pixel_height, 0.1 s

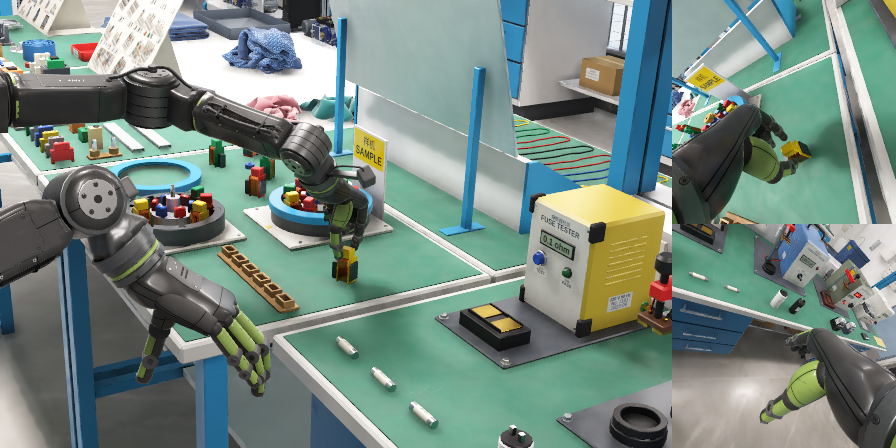R -122 542 902, 0 100 1, 100 0 3, 96, tips 15 -12 123, 21 106 124, 4 106 125, -13 107 122, -28 104 102. L 41 672 1537, 0 100 0, -57 0 -82, 18, tips 15 -24 124, 15 -70 126, 6 -44 74, -10 -40 66, -22 -39 60. Base. Camera 733, 1 38 93, 100 -3 0

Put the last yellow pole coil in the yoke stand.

L346247062500500500493t500495500i500506500m500500500r500500500l500500500
